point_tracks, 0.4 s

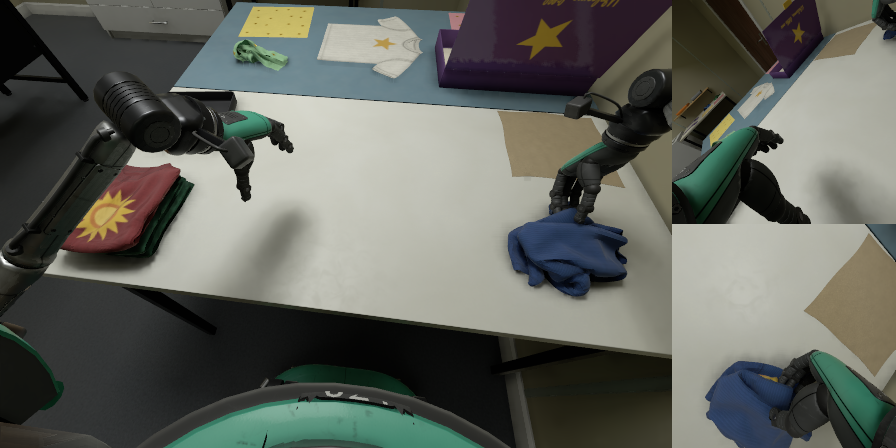R 443 -20 539, -7 97 21, 9 -21 97, 33, tips 15 23 124, 21 71 125, 4 71 125, -13 71 122, -28 74 109. L -119 -94 492, 6 47 88, -51 78 -38, 96, tips 15 13 123, 21 -106 124, 4 -106 126, -13 -107 121, -28 -104 103. Base. Head 6 51. Camera 1297, -1 -54 -84
0: (585.2, 146.8, 0.513)
1: (579.6, 214.8, 0.513)
2: (559.6, 210.0, 0.565)
3: (0.015, 0.023, 0.124)
4: (0.021, 0.071, 0.125)
5: (0.004, 0.071, 0.125)
6: (-0.013, 0.071, 0.122)
7: (-0.028, 0.074, 0.109)
10: (241.6, 111.8, 0.386)
11: (245.0, 193.1, 0.470)
12: (285.2, 145.7, 0.514)
13: (0.015, 0.013, 0.123)
14: (0.021, -0.106, 0.124)
15: (0.004, -0.106, 0.126)
16: (-0.013, -0.107, 0.121)
17: (-0.028, -0.104, 0.103)
base: (0.000, 0.000, 0.000)
head: (0.110, 0.892)

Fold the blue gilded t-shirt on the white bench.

0: (585.7, 147.9, 0.513)
1: (578.5, 215.6, 0.516)
2: (561.4, 211.4, 0.561)
3: (0.015, 0.027, 0.124)
4: (0.021, 0.066, 0.125)
5: (0.004, 0.066, 0.125)
6: (-0.013, 0.066, 0.122)
7: (-0.028, 0.069, 0.109)
10: (241.5, 111.5, 0.386)
11: (245.0, 192.9, 0.470)
12: (285.2, 145.5, 0.514)
14: (0.021, -0.107, 0.124)
15: (0.004, -0.106, 0.125)
17: (-0.028, -0.106, 0.102)
